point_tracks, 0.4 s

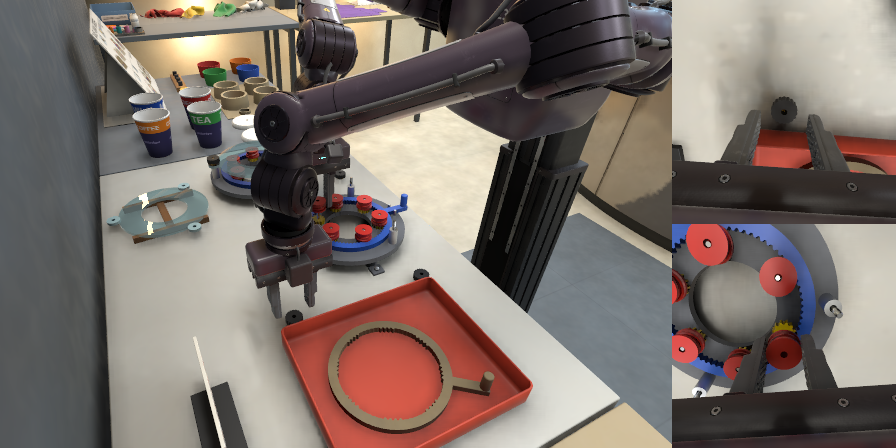R -35 -42 804, -1 81 59, -90 25 -36, 31. L -65 121 636, -1 81 59, 90 -25 36, 43. Base. Camera 519, 1 -81 -59
0: (316.0, 144.1, 0.733)
1: (328.9, 198.2, 0.813)
2: (304.8, 204.2, 0.795)
10: (287.9, 240.4, 0.565)
11: (311.1, 295.5, 0.647)
12: (272.6, 308.6, 0.624)
base: (0.000, 0.000, 0.000)

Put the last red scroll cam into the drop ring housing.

0: (316.3, 149.8, 0.739)
1: (325.6, 203.9, 0.816)
2: (308.7, 208.2, 0.803)
10: (288.0, 240.5, 0.565)
11: (311.3, 295.6, 0.647)
12: (272.7, 308.6, 0.624)
